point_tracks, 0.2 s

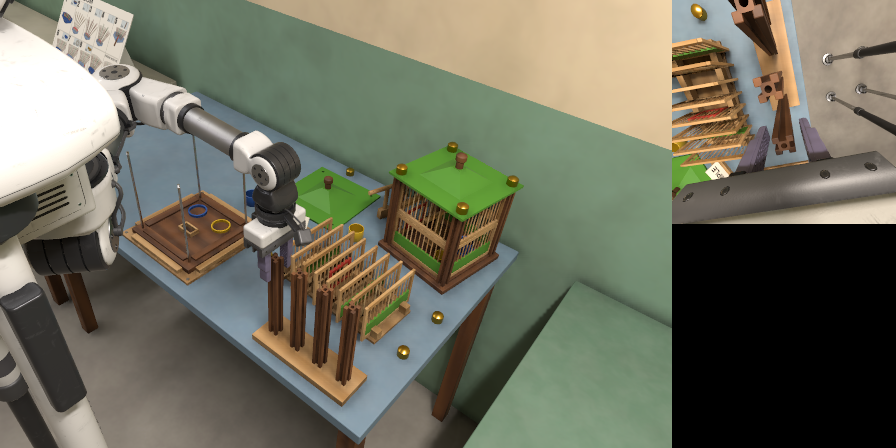R -113 81 992, -7 78 63, -63 45 -63, 42. Base. Camera 889, 7 -78 -63
0: (274.4, 216.0, 0.917)
1: (285.9, 258.0, 1.012)
2: (262.7, 274.8, 0.972)
base: (0.000, 0.000, 0.000)

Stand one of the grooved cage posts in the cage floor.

0: (274.4, 215.9, 0.917)
1: (278.6, 263.2, 0.999)
2: (270.4, 269.1, 0.985)
